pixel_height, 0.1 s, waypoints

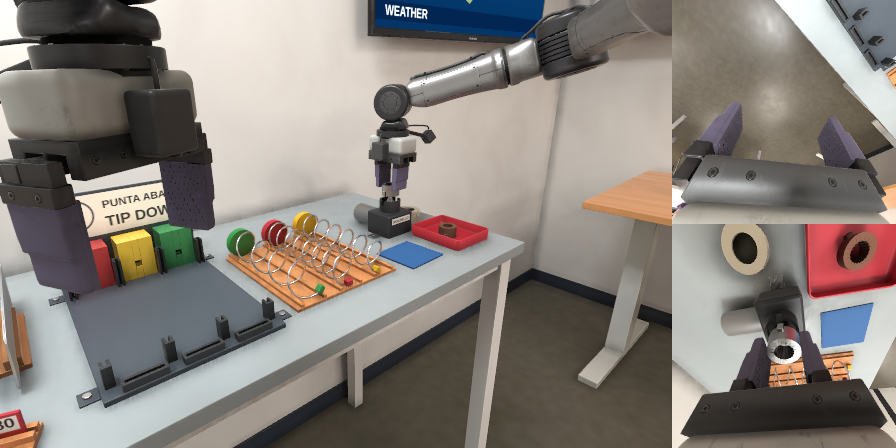R 119 223 888, -1 100 0, 63 1 -78, 38. L -135 97 254, 0 100 0, 35 0 93, 94. Base. Camera 343, -1 34 94, 100 2 0

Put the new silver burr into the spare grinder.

R390183116501500499490 L137235246 B500500500
